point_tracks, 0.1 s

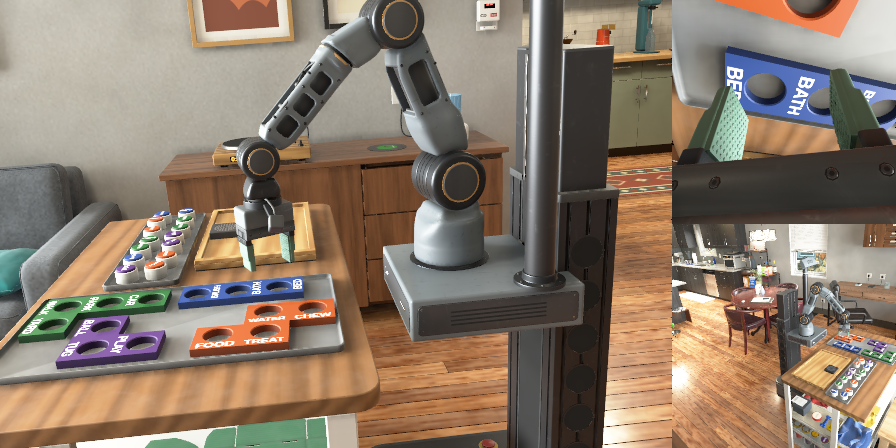R -125 63 1179, 7 95 29, -87 20 -44, 66. Base. Camera 1291, -7 -95 -29
0: (260.9, 194.6, 1.144)
1: (288.8, 251.8, 1.198)
2: (246.3, 262.4, 1.160)
base: (0.000, 0.000, 0.000)

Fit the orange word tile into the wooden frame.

0: (249.2, 213.4, 1.091)
1: (280.1, 274.2, 1.137)
2: (232.3, 282.6, 1.114)
